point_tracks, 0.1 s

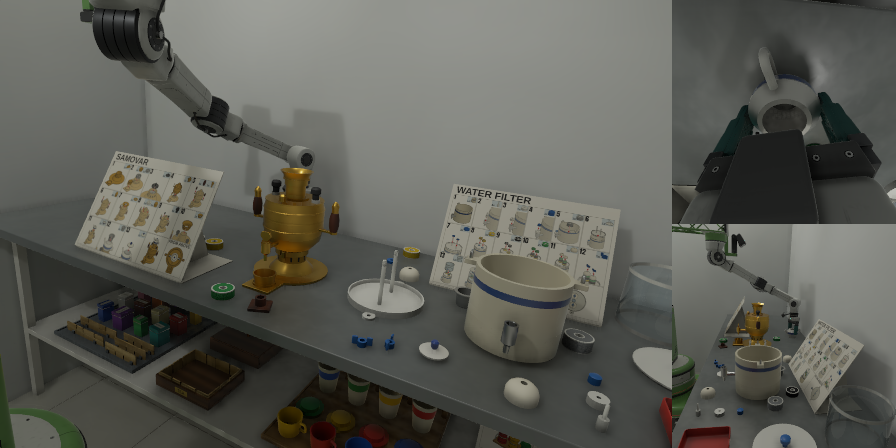R -137 -11 1488, -9 95 29, 97 14 -18, 89. Base. Camera 469, 9 -96 -28
0: (298.6, 186.9, 1.453)
1: (281.7, 217.8, 1.497)
2: (311.2, 222.2, 1.478)
base: (0.000, 0.000, 0.000)

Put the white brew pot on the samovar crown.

0: (298.7, 184.4, 1.451)
1: (283.2, 215.7, 1.494)
2: (310.0, 219.7, 1.477)
